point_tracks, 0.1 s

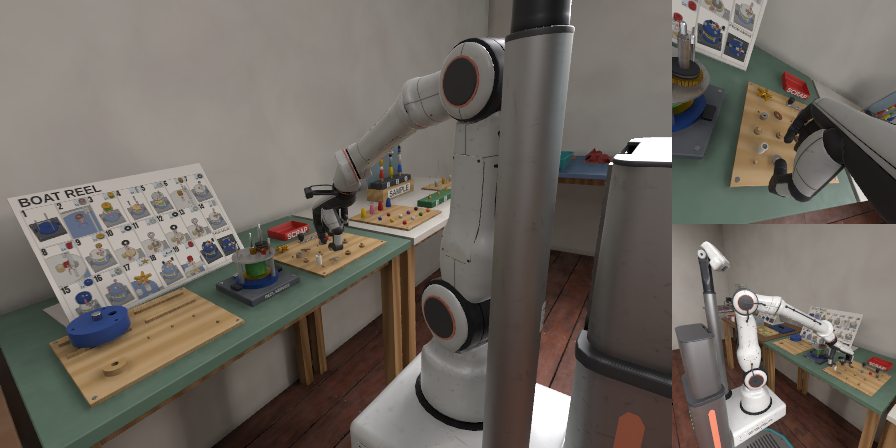R -20 67 1056, 6 94 33, -42 -28 86, 20, tips 24 38 155, 24 95 157, 9 62 105, -14 57 94, -30 55 85. Base. Camera 426, -8 -95 -30
0: (325.3, 206.5, 1.016)
1: (330.9, 248.4, 1.038)
2: (325.4, 243.8, 1.073)
3: (0.024, 0.038, 0.155)
4: (0.024, 0.095, 0.157)
5: (0.009, 0.062, 0.105)
6: (-0.014, 0.057, 0.094)
7: (-0.030, 0.055, 0.085)
base: (0.000, 0.000, 0.000)

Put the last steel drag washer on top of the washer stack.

0: (331.0, 211.3, 1.026)
1: (336.4, 252.5, 1.050)
2: (330.5, 247.8, 1.083)
5: (0.008, 0.062, 0.105)
